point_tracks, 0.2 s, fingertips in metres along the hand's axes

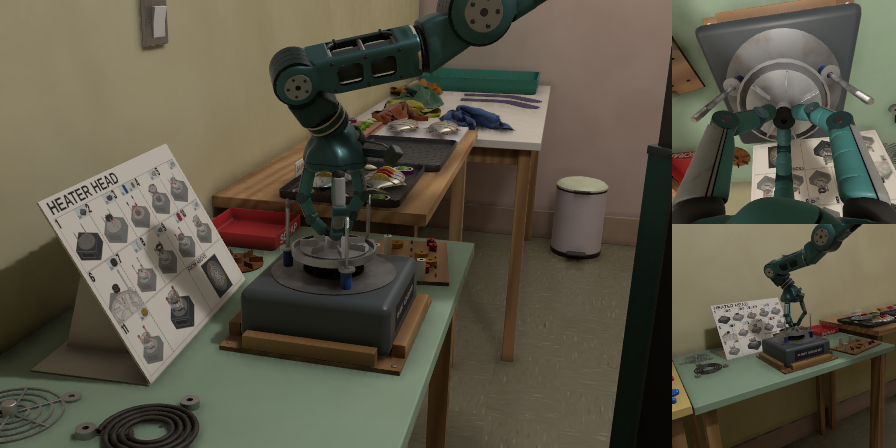R -3 5 1172, -1 96 30, -79 17 -58, 21, tips 0 -19 152, 16 9 152, -17 10 152. Base. Camera 517, 1 -95 -30
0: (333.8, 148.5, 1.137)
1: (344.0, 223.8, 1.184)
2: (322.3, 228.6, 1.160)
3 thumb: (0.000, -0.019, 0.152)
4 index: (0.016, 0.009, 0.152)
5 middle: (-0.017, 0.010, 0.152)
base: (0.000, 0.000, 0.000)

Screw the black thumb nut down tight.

0: (334.1, 148.3, 1.136)
1: (340.6, 224.5, 1.179)
2: (326.4, 227.4, 1.165)
3 thumb: (0.000, -0.009, 0.148)
4 index: (0.005, 0.003, 0.146)
5 middle: (-0.006, 0.004, 0.147)
